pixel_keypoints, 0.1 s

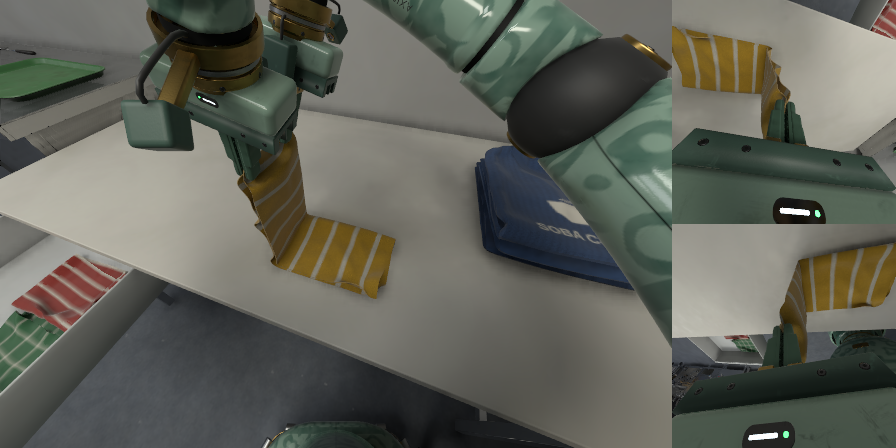R -81 -139 339, -29 68 67, 91 42 -3, 2. L -111 -72 282, -18 42 89, -92 -40 1, 2. Base. Head 0 50. Camera 1195, 0 -64 -77

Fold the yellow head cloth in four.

R446231550430365540440372540 L371285577394415548406424548 B500500500 E499500
